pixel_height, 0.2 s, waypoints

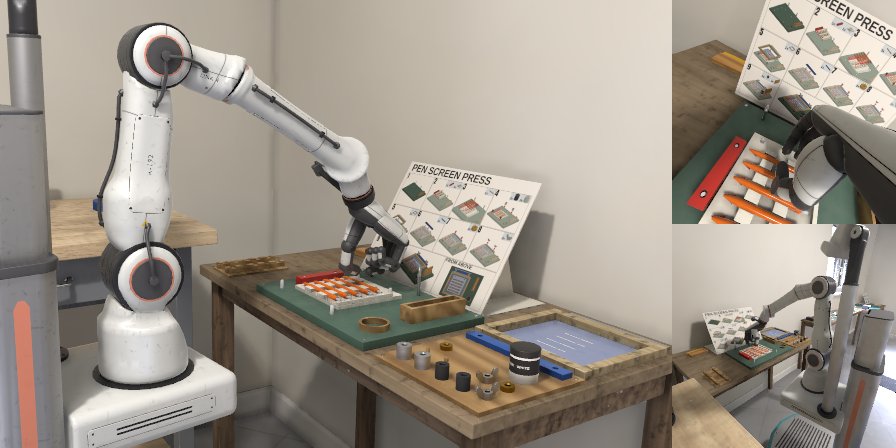R 67 416 1497, -22 97 9, 84 14 53, 5, tips 25 47 154, 25 86 157, 9 61 105, -14 57 94, -31 56 84. Base. Camera 455, 1 20 98, 100 -3 0

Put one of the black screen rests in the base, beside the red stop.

R362253089500500500499t500501500i500500500m500500500r500500499l500500499 B500500500
